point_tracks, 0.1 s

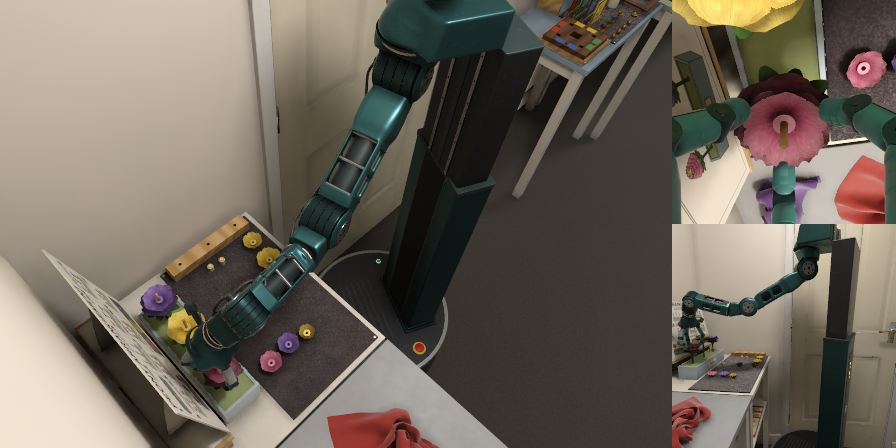R -239 295 1100, -5 58 81, 99 -5 9, 56, tips 0 -36 152, 32 18 152, -31 18 152. Base. Camera 1249, 5 -58 -81
0: (211.5, 342.1, 1.002)
1: (201.0, 366.8, 1.096)
2: (238.2, 363.9, 1.103)
3: (0.000, -0.036, 0.152)
4: (0.032, 0.018, 0.152)
5: (-0.031, 0.018, 0.152)
base: (0.000, 0.000, 0.000)

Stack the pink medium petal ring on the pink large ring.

0: (211.4, 342.1, 1.002)
1: (204.6, 366.5, 1.097)
2: (234.6, 364.2, 1.103)
3: (0.000, -0.032, 0.151)
4: (0.028, 0.015, 0.151)
5: (-0.027, 0.015, 0.151)
